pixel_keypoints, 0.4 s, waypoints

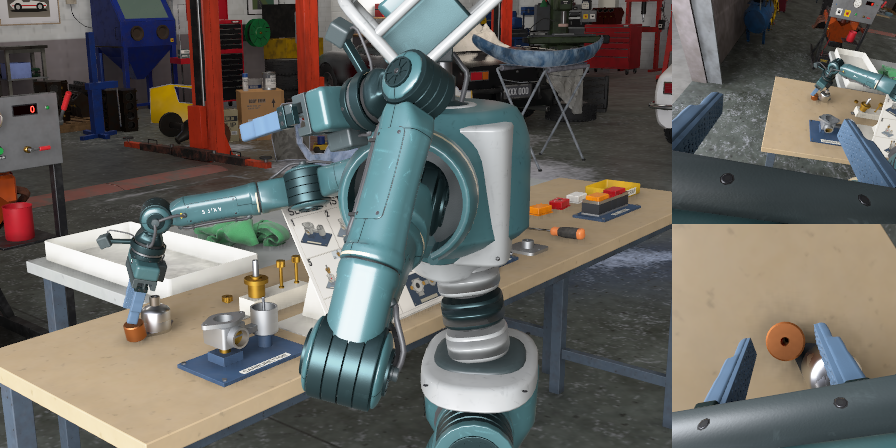R -415 174 1803, -30 91 28, -32 -37 87, 57. L -61 -117 1094, -71 15 69, 68 -13 73, 110. Base. Camera 659, -2 -97 -24

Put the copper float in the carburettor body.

R313564505301656505297629505 L521322500 B500500500
